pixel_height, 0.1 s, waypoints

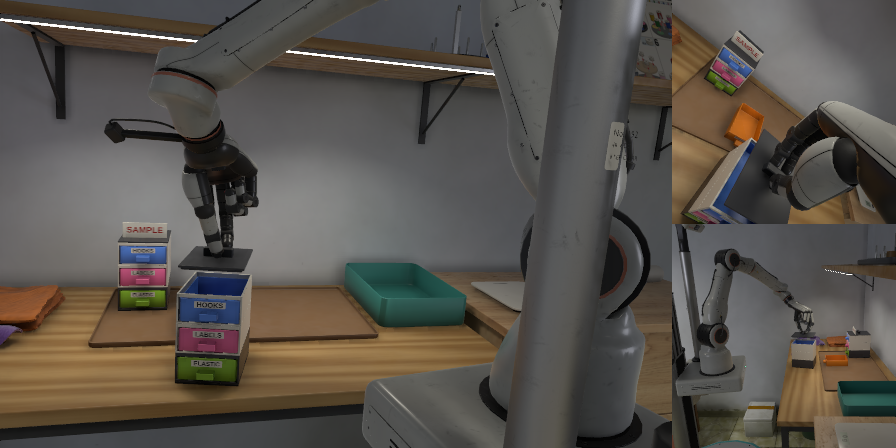R -187 196 874, 17 98 6, -4 -5 100, 8, tips 22 49 176, 34 78 178, 9 78 178, -14 55 84, -31 60 73. Base. Camera 421, 1 17 99, 100 -7 0

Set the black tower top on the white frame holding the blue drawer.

R217245219500500500492t503528489i497485494m498485493r500500500l501499500 B500500500
